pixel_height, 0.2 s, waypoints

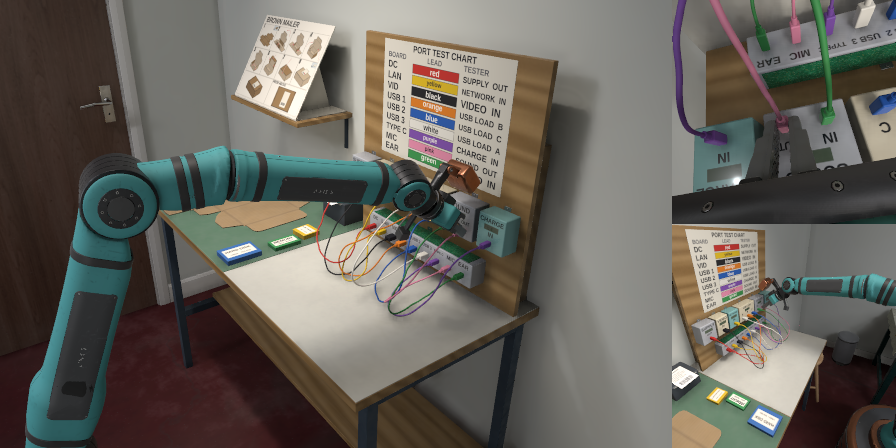R 277 581 1162, 61 67 43, -58 0 82, 12. Base. Camera 781, 0 44 90, 100 1 0

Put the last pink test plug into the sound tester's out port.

R456229199500500500514 B500500500
